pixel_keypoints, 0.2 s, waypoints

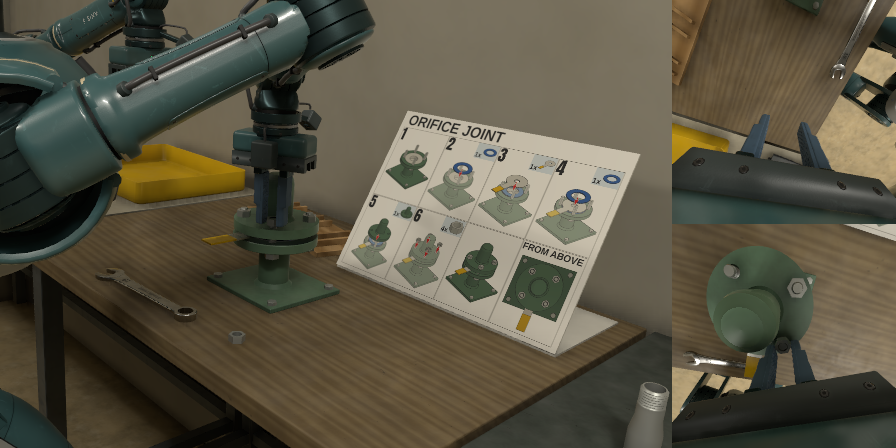R -93 -12 1026, -7 96 27, 94 15 -31, 21. L -323 -175 1202, -7 96 28, -61 18 -77, 40. Base. Camera 412, 8 -96 -28

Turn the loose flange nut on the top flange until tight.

R437363502428481509441490496 L310236500294346499325343502 B500500500
